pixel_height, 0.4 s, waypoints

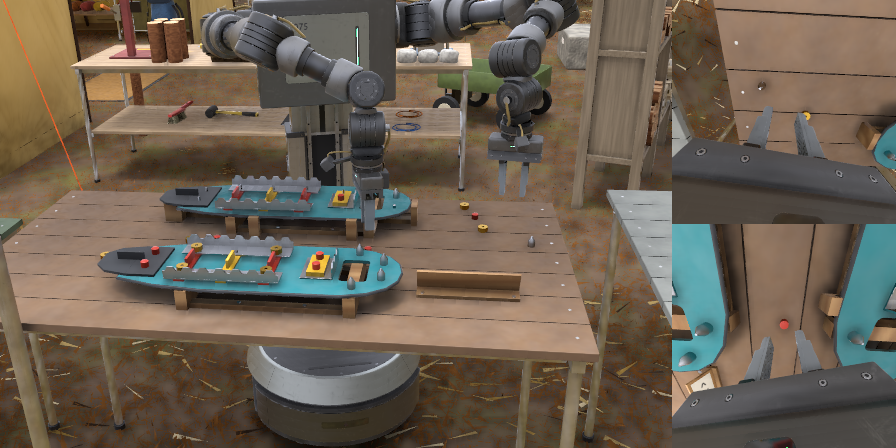R 49 657 1480, 0 100 0, -15 0 99, 32. L 366 604 1508, 0 100 1, -95 0 32, 32. Base. Camera 734, -1 41 91, 100 3 0

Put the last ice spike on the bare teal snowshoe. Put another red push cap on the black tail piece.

R367220077500500500500 L533210084499500501500 B500500500
